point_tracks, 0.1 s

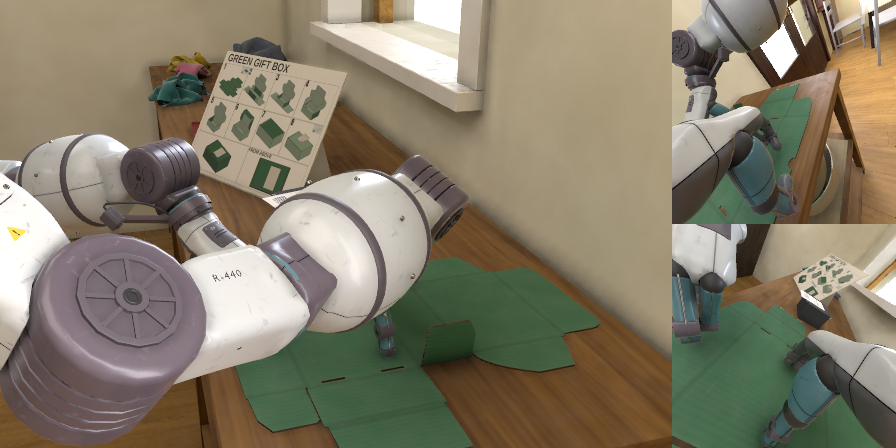R 49 135 1022, 1 92 40, -30 -38 88, 108, tips 21 -6 154, 30 123 154, 6 123 155. L -138 154 988, 8 94 34, -85 -12 52, 28, tips 24 -25 133, 24 -92 135, 8 -55 93. Base. Camera 535, -1 -93 -38
0: (370.1, 241.5, 0.974)
1: (385.8, 341.0, 0.966)
2: (355.1, 296.6, 1.078)
3: (0.021, -0.006, 0.154)
4: (0.030, 0.123, 0.154)
5: (0.006, 0.123, 0.155)
10: (223.5, 254.3, 0.948)
11: (221.4, 331.3, 1.001)
12: (248.5, 338.2, 0.976)
13: (0.024, -0.025, 0.133)
14: (0.024, -0.092, 0.135)
15: (0.008, -0.055, 0.093)
base: (0.000, 0.000, 0.000)

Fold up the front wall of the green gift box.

0: (369.5, 251.2, 0.984)
1: (383.0, 347.4, 0.977)
2: (356.4, 310.5, 1.077)
3: (0.021, 0.000, 0.155)
4: (0.030, 0.117, 0.155)
5: (0.006, 0.121, 0.155)
10: (224.2, 261.0, 0.955)
11: (222.8, 337.6, 1.007)
12: (252.3, 342.3, 0.986)
13: (0.023, -0.025, 0.133)
15: (0.008, -0.054, 0.093)
